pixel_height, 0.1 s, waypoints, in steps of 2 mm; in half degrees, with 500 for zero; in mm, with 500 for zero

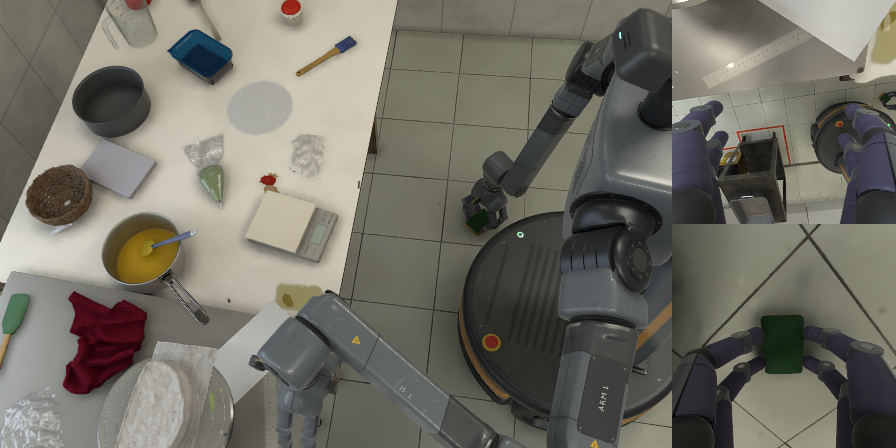R 285 1919 1016, -11 99 -10, -63 0 78, 49, tips 22 -34 176, 22 34 176, -22 34 176, -22 -35 176. L -149 1148 266, 0 100 0, 34 0 94, 151, tips 22 88 176, 22 -88 176, -22 -88 176, -22 88 176. Camera 1952, -9 88 47, 100 10 0

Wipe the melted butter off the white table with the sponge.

R480217016501500499470t500515496i500479494m500479494r500522494 L315397402
